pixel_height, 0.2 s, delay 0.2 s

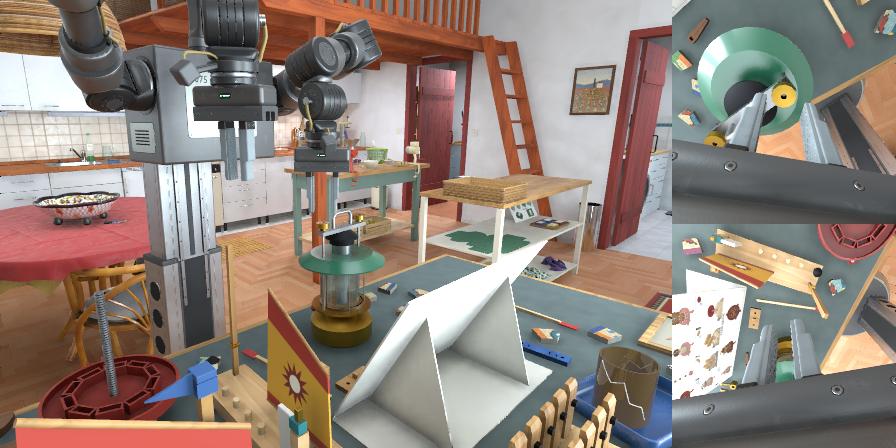R -143 74 621, 0 100 0, -95 0 32, 15. L -28 174 857, -1 100 0, -100 -1 6, 35. Base. Camera 490, 0 24 97, 100 0 0

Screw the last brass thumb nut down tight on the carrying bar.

R238171416 L322205317500390499500 B500500500
